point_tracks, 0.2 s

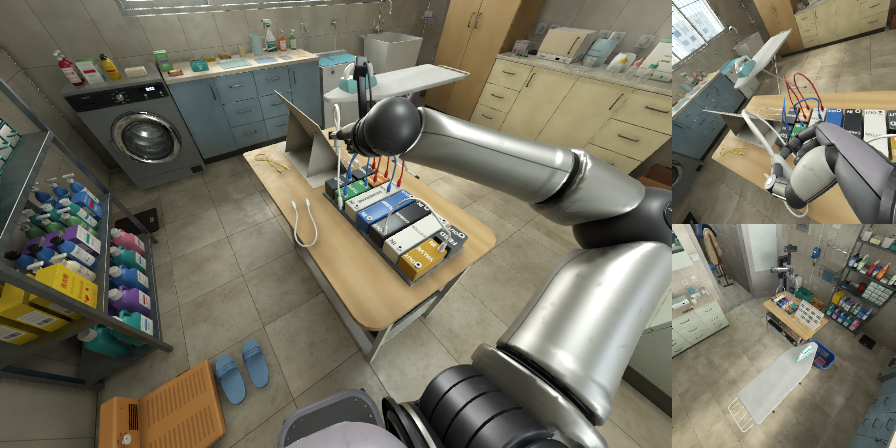R 1 -180 470, -76 -15 63, 65 -17 74, 3, tips 15 26 91, 15 46 93, 6 37 53, -8 36 47. Base. Head -18 48. Camera 1374, 0 -67 -74
0: (387.5, 131.2, 0.394)
1: (331.9, 136.7, 0.462)
2: (339.1, 138.0, 0.479)
3: (0.015, 0.026, 0.091)
4: (0.015, 0.046, 0.093)
5: (0.006, 0.037, 0.053)
6: (-0.008, 0.036, 0.047)
base: (0.000, 0.000, 0.000)
head: (-0.314, 0.836)

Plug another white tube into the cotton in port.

0: (395.2, 117.3, 0.366)
1: (333.5, 113.2, 0.422)
2: (339.8, 115.0, 0.438)
3: (0.017, 0.044, 0.081)
4: (0.020, 0.029, 0.080)
6: (-0.008, 0.037, 0.046)
head: (-0.316, 0.836)
